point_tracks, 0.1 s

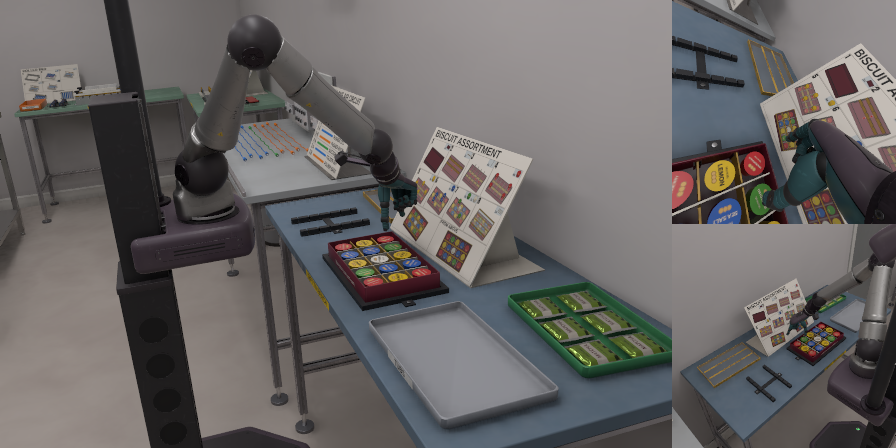R 140 -13 1529, 8 94 34, 47 -34 82, 56, tips 16 0 125, 14 99 126, 6 43 75, -10 40 66, -22 39 60. Base. Camera 1460, -7 -94 -34
0: (390.5, 169.8, 1.488)
1: (386.6, 222.8, 1.498)
2: (398.9, 212.5, 1.560)
3: (0.016, 0.000, 0.125)
4: (0.014, 0.099, 0.126)
5: (0.006, 0.043, 0.075)
6: (-0.010, 0.040, 0.066)
7: (-0.022, 0.039, 0.060)
base: (0.000, 0.000, 0.000)

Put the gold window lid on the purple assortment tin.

0: (390.4, 169.8, 1.488)
1: (385.3, 223.8, 1.492)
2: (400.0, 211.5, 1.566)
3: (0.015, -0.012, 0.123)
4: (0.015, 0.106, 0.123)
5: (0.006, 0.043, 0.074)
